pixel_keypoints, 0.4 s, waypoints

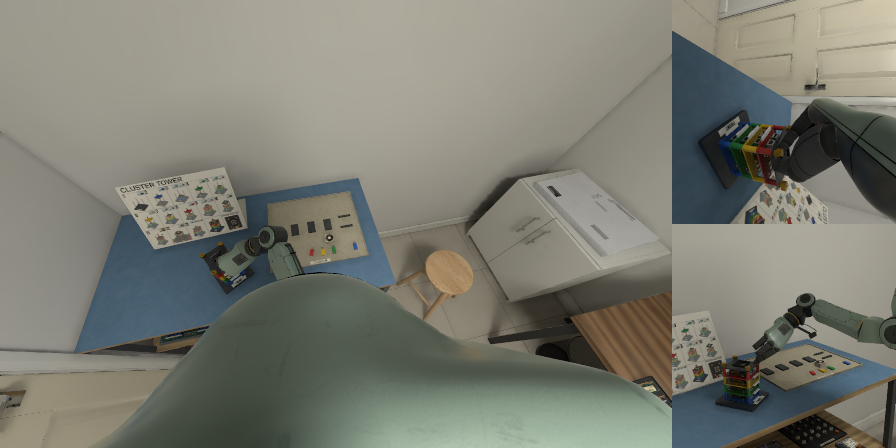R -391 135 841, -58 -1 82, -61 67 -42, 2, tips 20 40 149, 21 70 150, 8 52 86, -13 48 76. Base. Camera 941, 0 -53 -85

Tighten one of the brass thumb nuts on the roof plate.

R398565492397551497394554504t504531487i506471487m500500494r500501495
